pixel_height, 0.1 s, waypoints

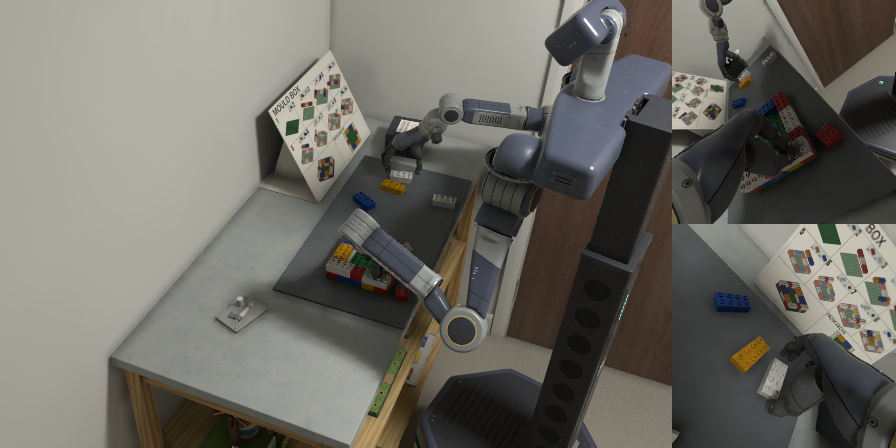R 230 1220 1825, -1 100 0, -98 -1 18, 71, tips 15 4 124, 24 90 125, 6 90 125, -10 40 66, -22 39 60. L 133 1201 1347, -2 100 0, -41 -1 -91, 0, tips 15 -38 125, 23 -47 125, 6 -48 124, -10 -41 62, -22 -40 56. Base. Camera 1269, 2 62 79, 100 -3 0

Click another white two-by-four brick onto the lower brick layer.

R400170041500502499501t500499500i500500500m500500500r500500500l500500500 L377269075500500499500t501490496i500499500m500501499r500500500l500501501 B500501500
